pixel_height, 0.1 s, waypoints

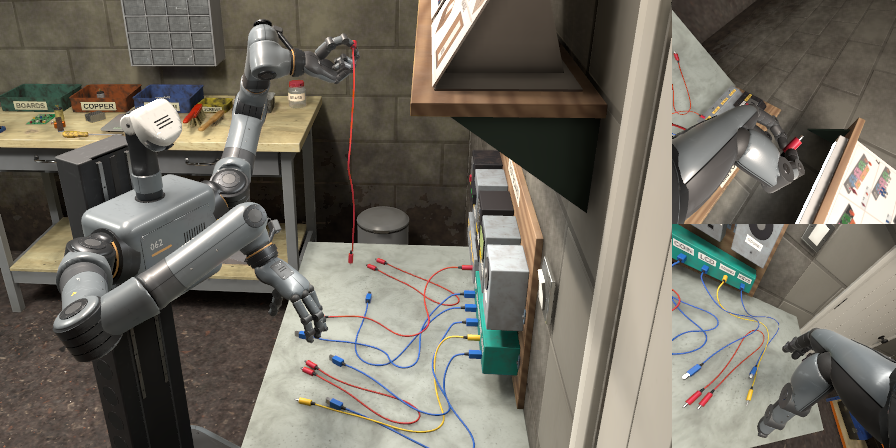R -103 800 1176, 0 100 0, 82 0 -57, 96, tips 17 -13 122, 29 106 123, 6 107 125, -18 107 121. L 40 375 1673, 90 -44 -3, -40 -78 -48, 0, tips 31 -34 107, 25 -55 110, 6 -45 64, -14 -43 56. Base. Camera 1002, -1 45 89, 100 3 0

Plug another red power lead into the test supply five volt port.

R295319201 L357037652507503498501t498480490i498518486m500500500r500500500 B500500500
